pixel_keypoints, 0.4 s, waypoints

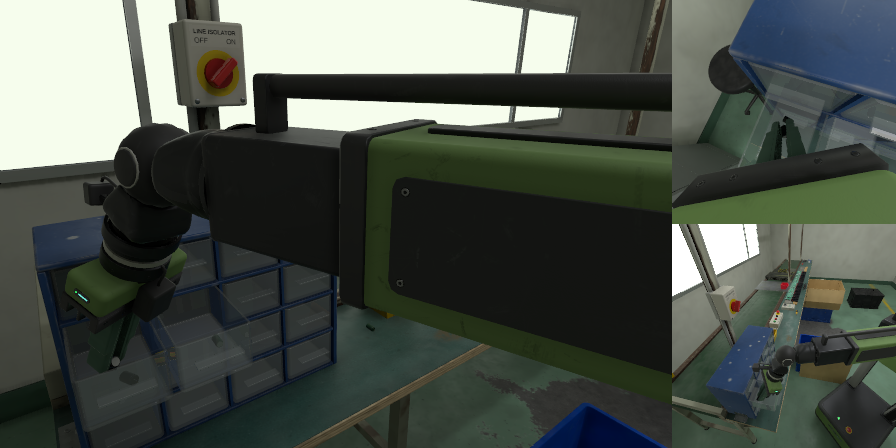R -263 149 486, -43 78 45, 37 -30 88, 10. Camera 493, 0 -94 -33

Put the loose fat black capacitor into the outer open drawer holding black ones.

R291580511257714494289679521
